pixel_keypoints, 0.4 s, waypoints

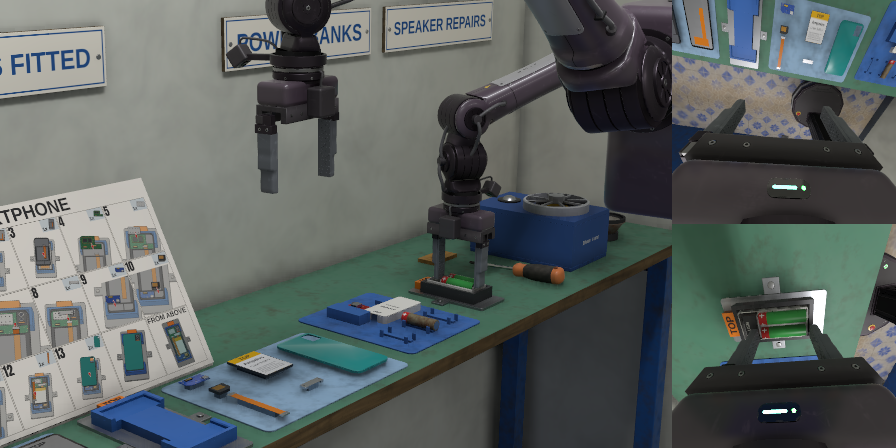R 217 91 1945, 0 97 25, 77 16 -61, 73. L -47 -62 1386, 0 97 25, 56 -20 80, 110. Base. Camera 614, 1 -97 -25

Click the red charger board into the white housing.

R622468498597559498641574498 L462283500 B500500500
